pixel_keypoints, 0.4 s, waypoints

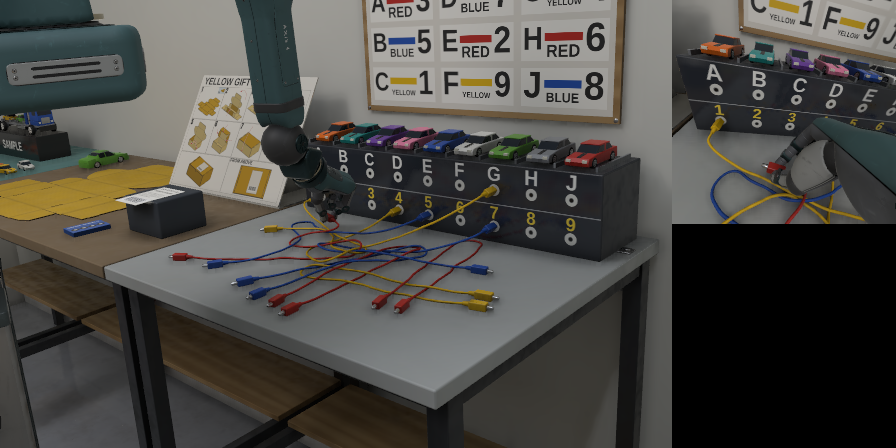R -14 -17 1396, -14 71 69, 92 -17 35, 0, tips 14 39 124, 17 59 126, 7 45 63. Base. Camera 407, -7 -96 -28

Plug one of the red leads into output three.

R500416500t504518493i502480492m500500501 B500500500
